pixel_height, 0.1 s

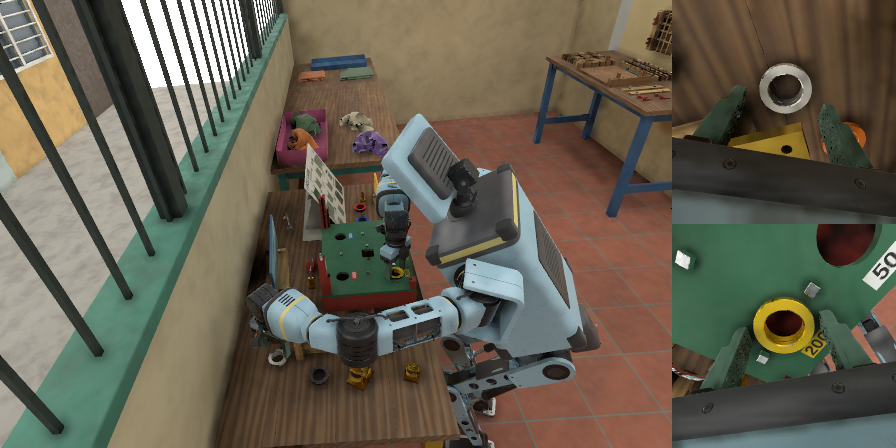R 127 967 1053, 0 100 0, 69 1 73, 66. L -266 1006 780, 0 100 0, -88 0 47, 71. Base. Camera 1065, -5 58 81, 100 8 0

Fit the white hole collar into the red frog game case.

R394266111 L275352040 B500500500
